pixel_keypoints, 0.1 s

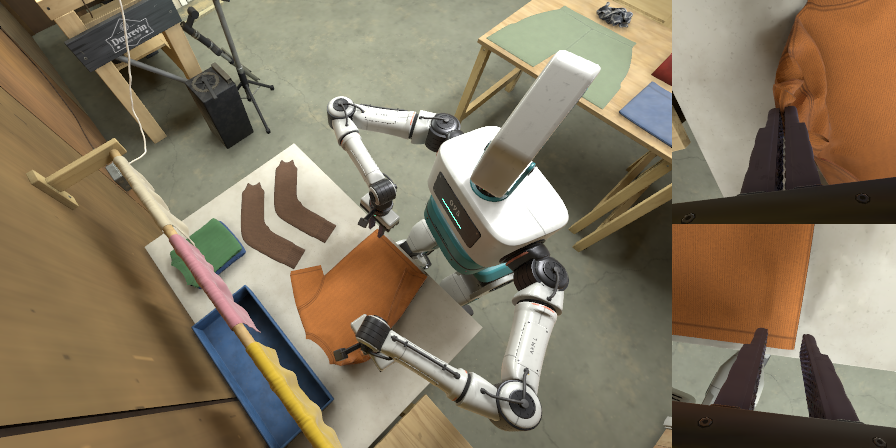R 141 20 1193, 4 42 91, -65 -68 34, 33. L 103 358 967, 9 47 88, -54 -72 44, 4. Base. Camera 1152, -4 -42 -91

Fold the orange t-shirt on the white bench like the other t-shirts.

R542484500 L528664509530676503533683506 B500500500
